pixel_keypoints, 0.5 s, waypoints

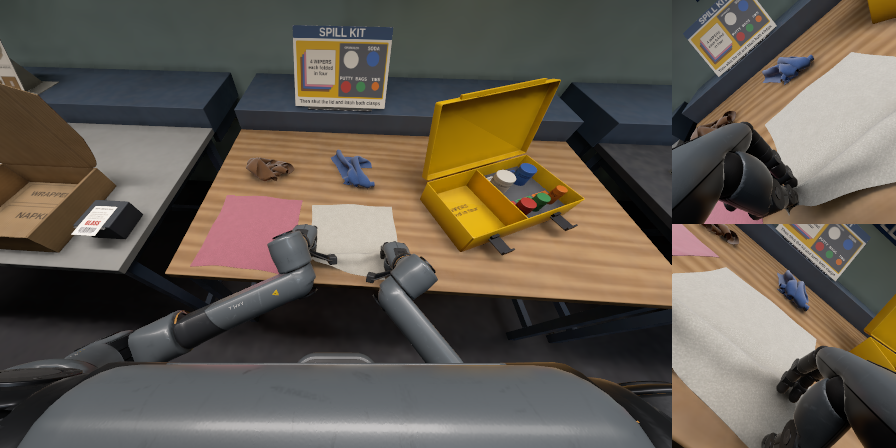R 156 127 691, 0 56 83, 6 -83 55, 47, tips 17 15 124, 26 78 125, 6 79 125, -13 40 66. L -75 79 674, -1 57 82, -5 82 -57, 0, tips 17 -38 124, 24 -52 125, 6 -51 125, -14 -43 56. Base. Head 0 55. Camera 660, 0 -57 -82

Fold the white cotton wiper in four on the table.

R557535509550574512549548504t500501500i500500500m500500500r500500500 Lt502481493i499510496m500507496r500500500 B500500500
